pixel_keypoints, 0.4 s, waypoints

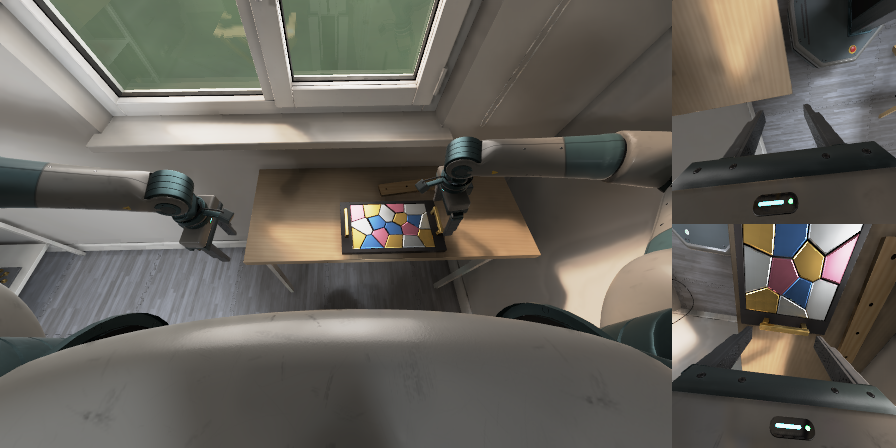R 339 -30 713, 24 44 87, -3 -89 46, 116. L -318 62 659, 0 47 88, -2 88 -47, 72. Base. Camera 700, 0 -47 -88

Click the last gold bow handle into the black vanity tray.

R648455477635518481623461485 L371502501 B500500500
